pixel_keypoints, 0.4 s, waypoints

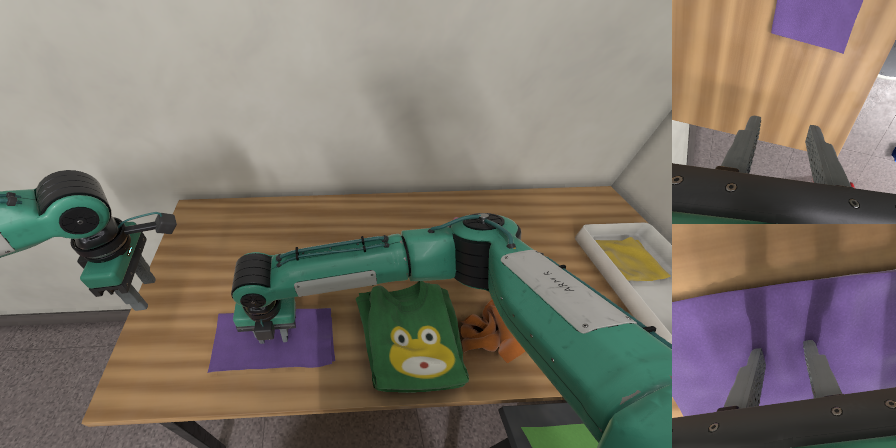R -134 240 684, 0 70 71, 100 -5 4, 38. L -345 119 572, 1 70 71, 15 71 -69, 45. Base. Head -3 46. Camera 1433, 0 -70 -72

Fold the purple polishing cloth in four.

R428622502425667502449664502 L274533501303622501312576501 B500499500
